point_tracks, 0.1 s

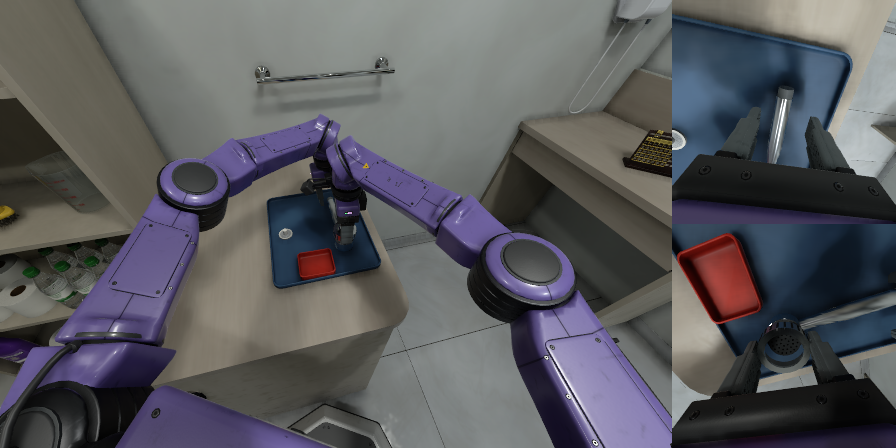R 23 13 656, 0 68 74, -9 -73 67, 59. L -12 -80 766, 9 65 75, 97 -23 9, 57. Base. Head 16 48. Camera 565, 0 -67 -74
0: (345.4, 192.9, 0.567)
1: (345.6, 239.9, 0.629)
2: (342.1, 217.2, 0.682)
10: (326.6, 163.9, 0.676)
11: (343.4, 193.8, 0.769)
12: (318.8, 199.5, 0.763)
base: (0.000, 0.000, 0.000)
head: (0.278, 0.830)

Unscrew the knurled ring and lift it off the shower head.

0: (354.5, 196.2, 0.539)
1: (353.6, 243.6, 0.604)
2: (349.8, 222.3, 0.651)
10: (329.0, 160.4, 0.639)
11: (345.8, 192.7, 0.732)
12: (320.0, 198.4, 0.725)
head: (0.276, 0.830)
